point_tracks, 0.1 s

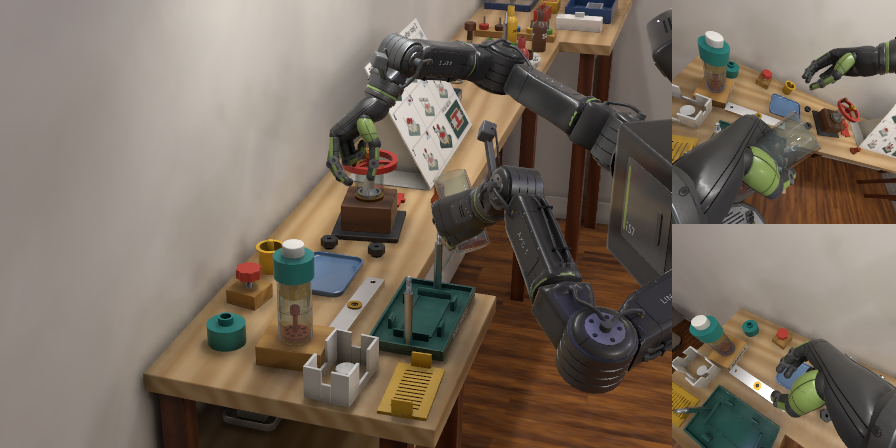R 39 -84 1935, 15 98 -11, -95 18 25, 26, tips 15 26 124, 24 67 126, 6 67 125, -10 39 64, -21 39 58. L 208 -17 1845, 24 10 97, 94 -28 -21, 10, tips 14 -25 122, 17 -55 122, 5 -45 120, -13 -49 120, -29 -62 109. Base. Camera 978, -1 -90 -43
0: (346.6, 107.2, 1.949)
1: (370.3, 172.1, 1.930)
2: (344.6, 177.1, 1.941)
3: (0.015, 0.026, 0.124)
4: (0.024, 0.067, 0.126)
5: (0.006, 0.067, 0.125)
6: (-0.010, 0.039, 0.064)
7: (-0.021, 0.039, 0.058)
10: (450.8, 204.5, 1.730)
11: (469.7, 210.1, 1.842)
12: (452.2, 215.2, 1.849)
13: (0.014, -0.025, 0.122)
14: (0.017, -0.055, 0.122)
15: (0.005, -0.045, 0.120)
16: (-0.013, -0.049, 0.120)
17: (-0.029, -0.062, 0.109)
base: (0.000, 0.000, 0.000)

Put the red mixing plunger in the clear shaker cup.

0: (329.1, 114.4, 1.960)
1: (347.7, 181.7, 1.957)
2: (322.4, 183.9, 1.970)
6: (-0.010, 0.040, 0.065)
7: (-0.021, 0.039, 0.059)
10: (454.4, 210.6, 1.734)
11: (467.9, 207.2, 1.849)
12: (456.0, 209.5, 1.853)
13: (0.014, -0.059, 0.111)
14: (0.019, -0.037, 0.116)
15: (0.004, -0.044, 0.119)
16: (-0.012, -0.047, 0.119)
17: (-0.028, -0.059, 0.109)
